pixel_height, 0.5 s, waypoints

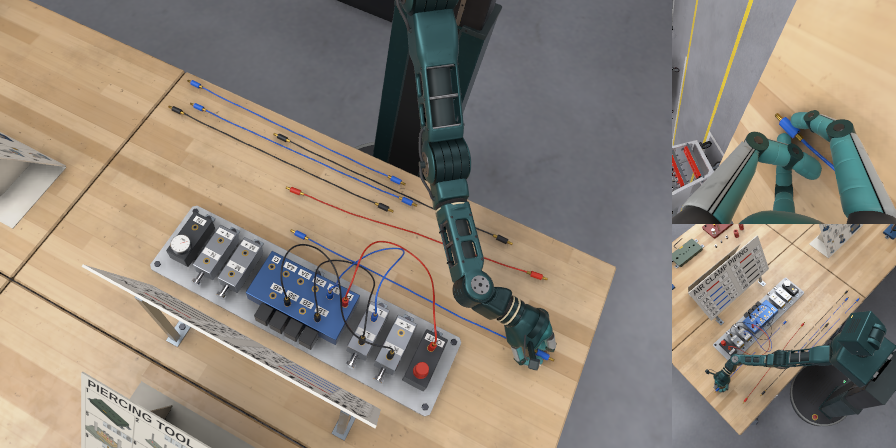R 471 1213 299, 55 79 -29, -70 62 37, 28, tips 0 29 106, 16 9 152, -16 9 152. Base. Camera 1233, 2 90 44, 100 -2 0

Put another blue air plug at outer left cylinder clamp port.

R543352017500500500493t500500500i492496501m508496501 B500500500
